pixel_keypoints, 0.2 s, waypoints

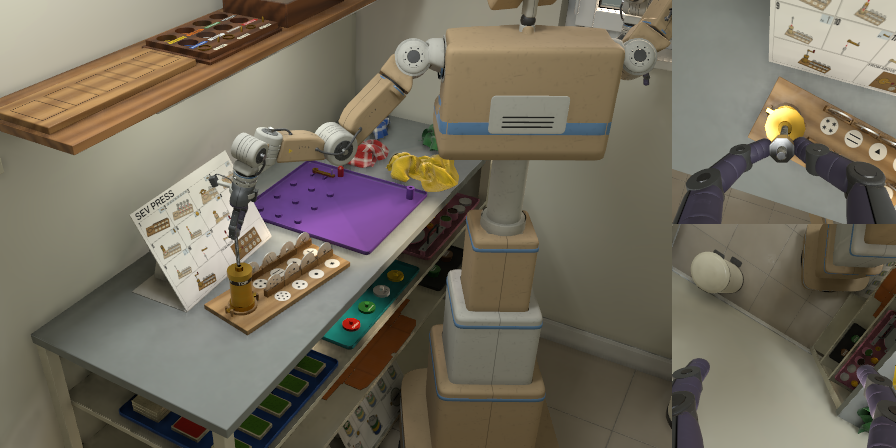R 872 -436 2325, 1 85 53, -100 -1 2, 126, tips 0 -74 146, 0 74 147. L -251 18 1916, -21 81 54, 19 -51 84, 15, tips 0 15 145, 0 -17 146. Base. Camera 1285, 0 -85 -53

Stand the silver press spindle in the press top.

R790229500 L406451501402508497399514504t500476488i500535480 B500500500
